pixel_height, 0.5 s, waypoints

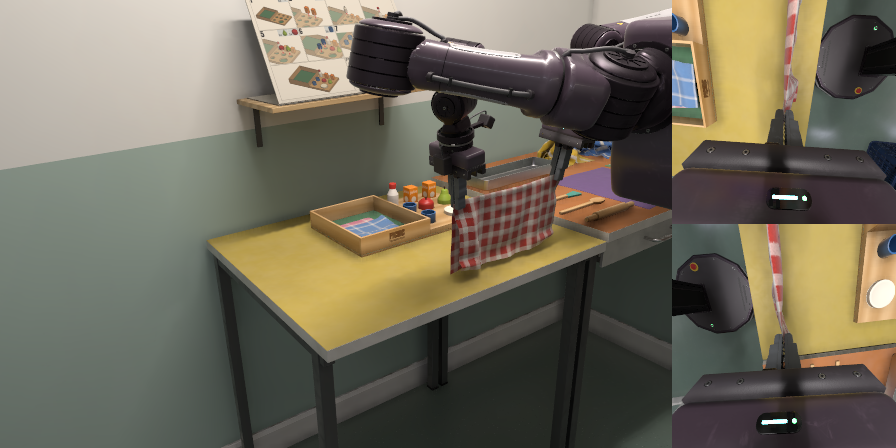R 478 365 1206, -17 99 1, -50 -9 86, 2. L 224 366 1055, 8 99 14, 50 8 -86, 2. Base. Camera 539, -2 35 94, 100 6 0

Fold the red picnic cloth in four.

R557176168504501491498 L459204167496499509498 B500500500
